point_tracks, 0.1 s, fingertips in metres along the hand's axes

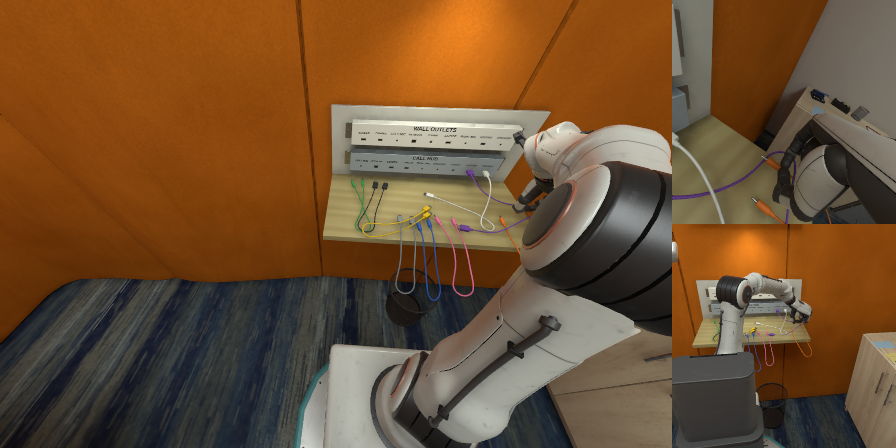R 586 -37 689, 1 54 84, 100 -2 0, 0, tips 25 56 154, 26 76 156, 9 64 89, -15 61 79, -31 60 72. Base. Camera 1419, 0 -67 -74
0: (557.6, 184.4, 0.588)
1: (522.2, 211.2, 0.689)
2: (528.7, 211.1, 0.689)
3 thumb: (0.025, 0.056, 0.154)
4 index: (0.026, 0.076, 0.156)
5 middle: (0.009, 0.064, 0.089)
6 ring: (-0.015, 0.061, 0.079)
7 little: (-0.031, 0.060, 0.072)
base: (0.000, 0.000, 0.000)

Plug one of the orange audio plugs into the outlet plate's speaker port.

0: (560.1, 177.1, 0.575)
1: (523.5, 204.5, 0.678)
2: (530.5, 204.9, 0.677)
3 thumb: (0.026, 0.064, 0.150)
4 index: (0.028, 0.068, 0.152)
6 ring: (-0.014, 0.061, 0.079)
7 little: (-0.030, 0.059, 0.072)
